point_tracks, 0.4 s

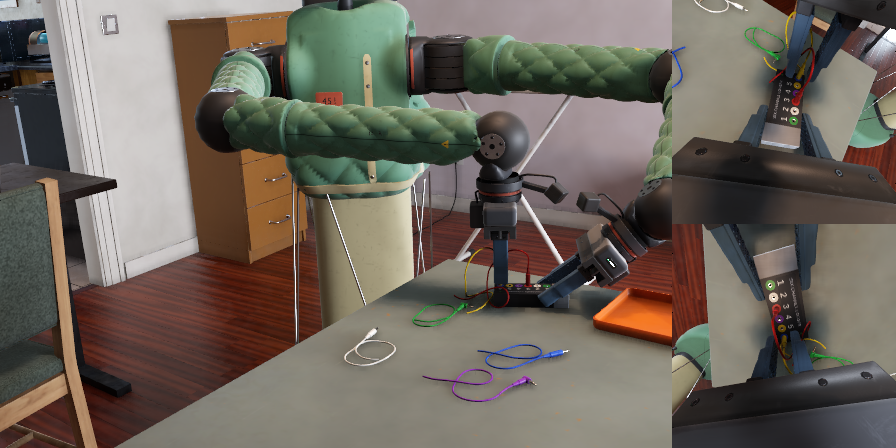R 256 76 1197, 7 95 29, -21 30 -93, 20. L 323 101 1177, -73 59 35, 21 -29 93, 45. Camera 479, -7 -95 -29
0: (499.0, 197.4, 1.162)
1: (500.1, 267.3, 1.215)
2: (499.8, 276.5, 1.178)
10: (613.5, 243.8, 1.135)
11: (545.5, 281.6, 1.207)
12: (547.4, 297.5, 1.147)

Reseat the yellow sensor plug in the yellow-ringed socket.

0: (498.9, 198.3, 1.162)
1: (499.3, 270.5, 1.206)
2: (499.1, 275.1, 1.187)
10: (613.0, 246.8, 1.137)
11: (545.4, 285.5, 1.205)
12: (546.9, 299.1, 1.154)
